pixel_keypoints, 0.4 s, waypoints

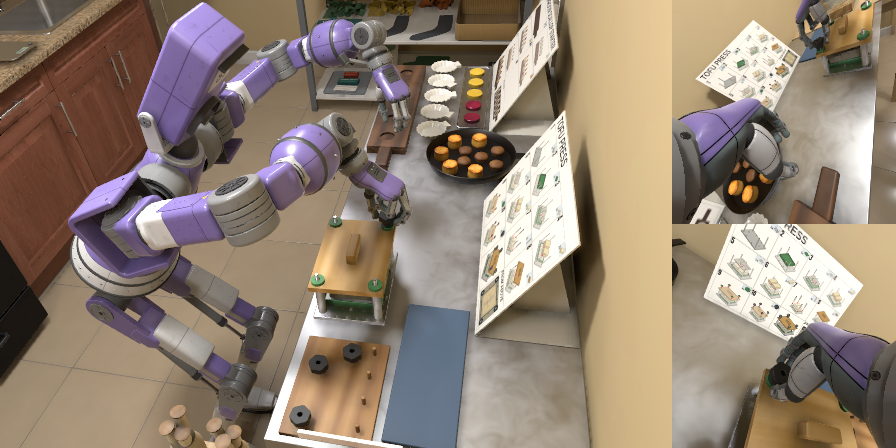R 110 -18 1237, 10 75 65, 92 18 -36, 34, tips 15 20 125, 24 69 126, 7 70 125, -11 43 56. L 143 -261 1488, 10 76 64, -52 -51 69, 42, tips 15 -18 125, 23 -76 125, 6 -75 126, -10 -40 66. Base. Camera 936, -10 -75 -65

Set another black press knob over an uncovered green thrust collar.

R537422456526488462555498456t500497500i500508500m500505500r501498508 L553283500547339502563355498t500500500i500500500r500500499 B500500500
